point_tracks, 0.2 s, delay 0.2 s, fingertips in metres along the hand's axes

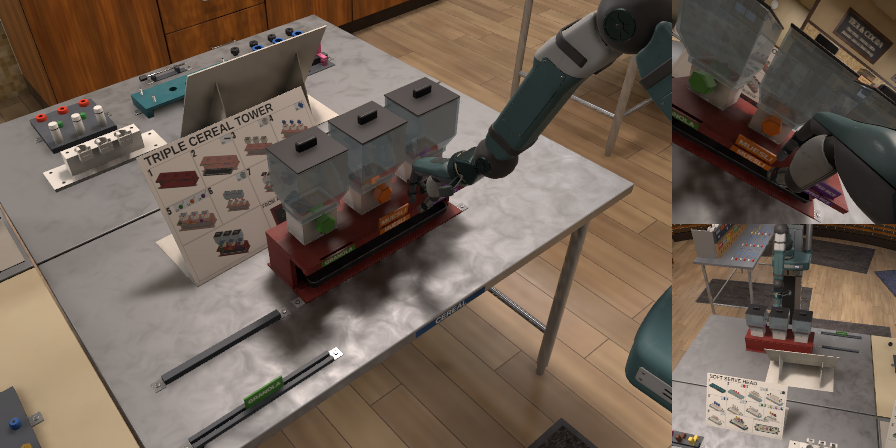R 168 -45 1318, -19 70 69, -52 -67 53, 5, tips 16 32 124, 16 61 126, 6 43 74. Base. Camera 1811, -4 -75 -66
0: (434.5, 156.1, 1.235)
1: (420.7, 205.2, 1.312)
2: (413.4, 197.2, 1.325)
3 thumb: (0.016, 0.032, 0.124)
4 index: (0.016, 0.061, 0.126)
5 middle: (0.006, 0.043, 0.074)
base: (0.000, 0.000, 0.000)

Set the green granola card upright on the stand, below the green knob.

0: (428.0, 161.6, 1.224)
1: (414.5, 212.4, 1.296)
2: (406.7, 204.0, 1.311)
4 index: (0.016, 0.062, 0.126)
